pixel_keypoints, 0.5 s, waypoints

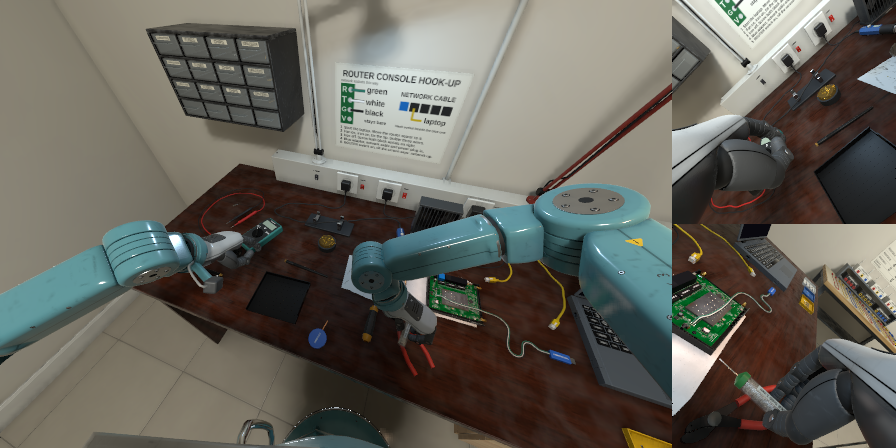R 160 235 501, 1 69 72, 87 35 -34, 11, tips 16 34 124, 21 60 127, 4 60 126. L -219 102 509, 0 69 73, -23 71 -67, 0, tips 33 -78 95, 29 -110 121, 5 -40 64. Base. Head 3 47. Camera 1343, 0 -69 -73

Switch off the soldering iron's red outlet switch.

R584621499566652496575658503t501516495i499491497m500495498 L384513499t501500500i500500500m500500500 B485575592 E499500
